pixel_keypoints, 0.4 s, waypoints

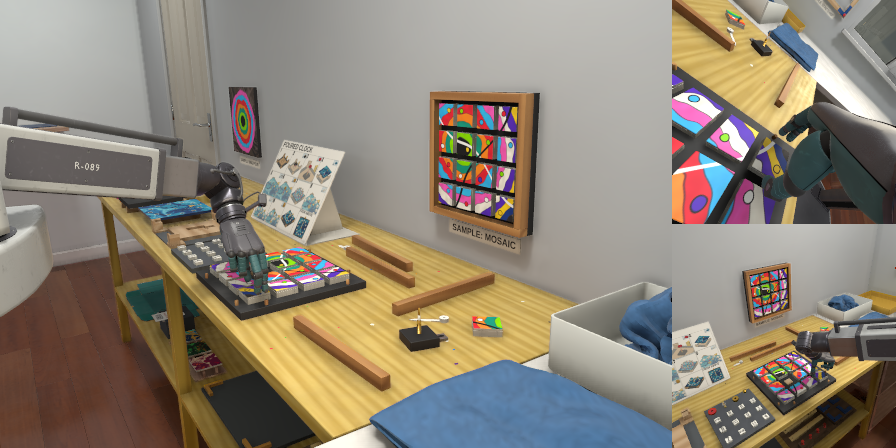R -172 122 1213, 6 96 27, 48 21 -85, 62, tips 15 6 122, 24 84 123, 7 84 123, -8 29 68, -18 32 59. Base. Camera 1289, -4 -96 -26

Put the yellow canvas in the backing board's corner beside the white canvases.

R417506484415584479430598471t500500500i500504500m500505500r500501508l500500509 B500500500
